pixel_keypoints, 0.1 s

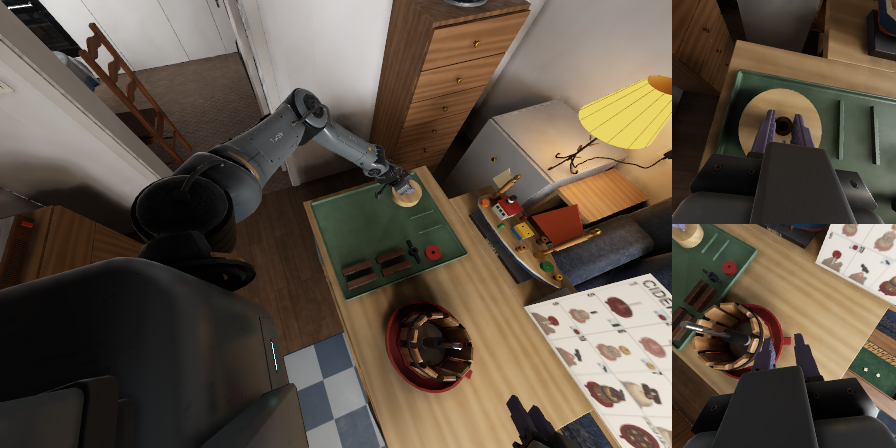R 384 379 456, 26 -15 95, 90 38 -19, 30. L 301 -152 926, 63 13 77, 34 84 -42, 26. Base. Camera 824, 0 -44 -90

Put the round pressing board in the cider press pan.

R729874500 L560429484574444492571439480 B500500500
